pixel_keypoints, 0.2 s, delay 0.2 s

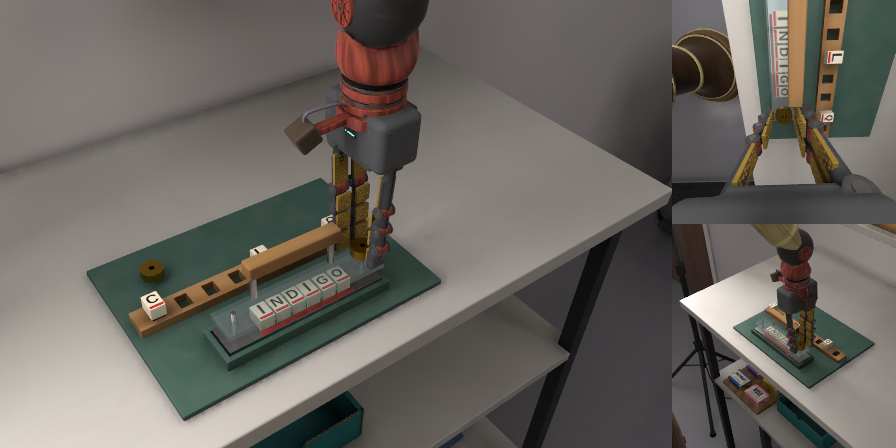R 29 18 797, -3 77 64, -61 -52 60, 33. Camera 597, 3 -77 -64

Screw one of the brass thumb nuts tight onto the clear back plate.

R532388500538537505514507496
